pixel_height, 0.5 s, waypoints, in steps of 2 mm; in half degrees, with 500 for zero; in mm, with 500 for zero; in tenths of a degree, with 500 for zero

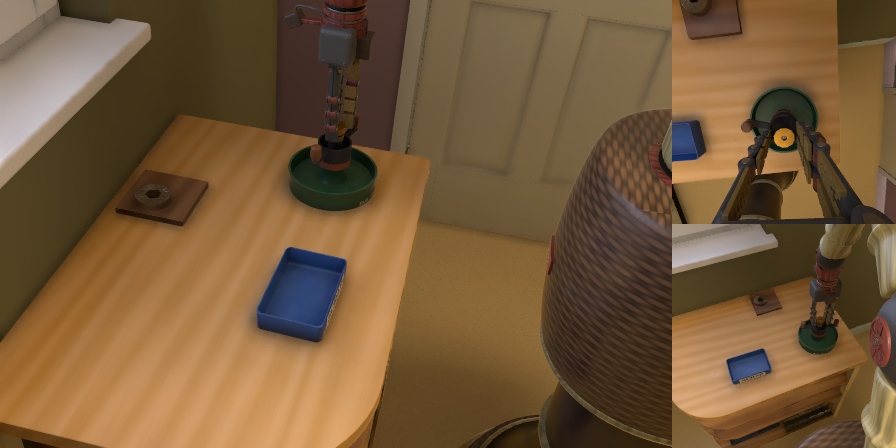R 44 631 1052, 1 100 0, 29 0 96, 41. Base. Camera 1479, 4 63 78, 100 -7 0

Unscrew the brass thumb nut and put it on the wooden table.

R336121424500456500482 B500500500
